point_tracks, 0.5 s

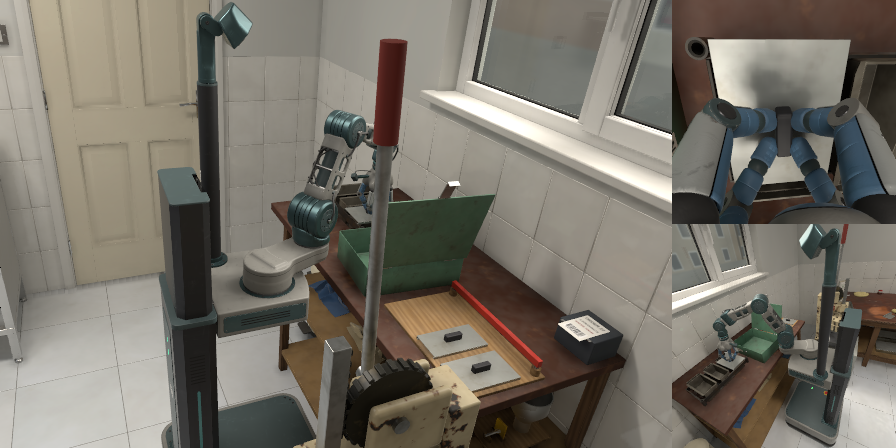R 134 -59 1935, -13 83 54, 38 -46 80, 22, tips 0 -21 156, 21 0 156, 0 21 156, -21 0 157. Base. Camera 915, 8 -89 -45
0: (377.6, 177.5, 1.870)
1: (370.1, 209.2, 1.918)
2: (373.9, 204.1, 1.952)
3: (0.000, -0.021, 0.156)
4: (0.021, 0.000, 0.156)
5: (0.000, 0.021, 0.156)
6: (-0.021, 0.000, 0.157)
base: (0.000, 0.000, 0.000)

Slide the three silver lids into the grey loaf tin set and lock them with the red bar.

0: (382.5, 177.2, 1.877)
1: (375.7, 207.8, 1.931)
2: (378.1, 204.5, 1.953)
3: (0.000, -0.009, 0.151)
4: (0.002, -0.001, 0.146)
5: (0.001, 0.001, 0.146)
6: (-0.002, 0.000, 0.147)
base: (0.000, 0.000, -0.001)
